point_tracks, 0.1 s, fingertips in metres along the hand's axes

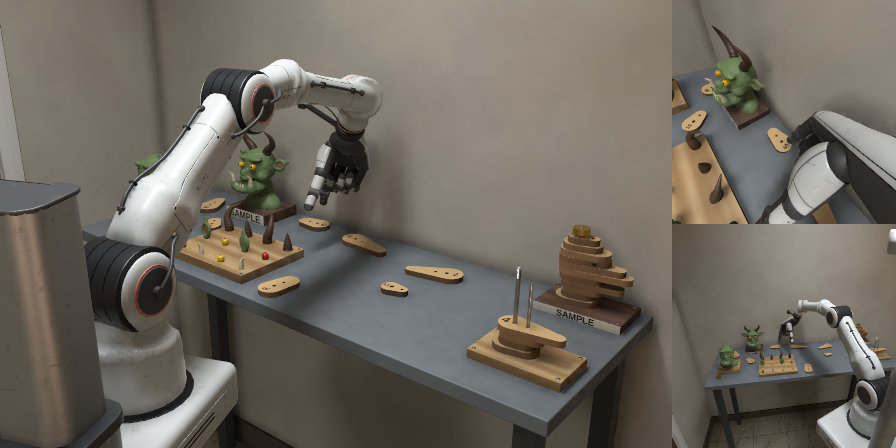R -42 -54 1743, -37 92 16, 18 -10 98, 99, tips 22 -15 175, 21 147 177, 9 62 105, -14 57 93, -30 55 84. Base. Camera 1513, -1 -94 -35
0: (335.7, 152.1, 1.723)
1: (311.4, 201.7, 1.685)
2: (322.0, 198.1, 1.801)
3 thumb: (0.022, -0.015, 0.175)
4 index: (0.021, 0.147, 0.177)
5 middle: (0.009, 0.062, 0.105)
6 ring: (-0.014, 0.057, 0.093)
7 little: (-0.030, 0.055, 0.084)
base: (0.000, 0.000, 0.000)

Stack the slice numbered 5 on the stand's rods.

0: (331.7, 155.5, 1.738)
1: (307.6, 204.7, 1.700)
2: (318.3, 201.0, 1.815)
3 thumb: (0.022, -0.015, 0.176)
4 index: (0.021, 0.148, 0.176)
6 ring: (-0.014, 0.057, 0.094)
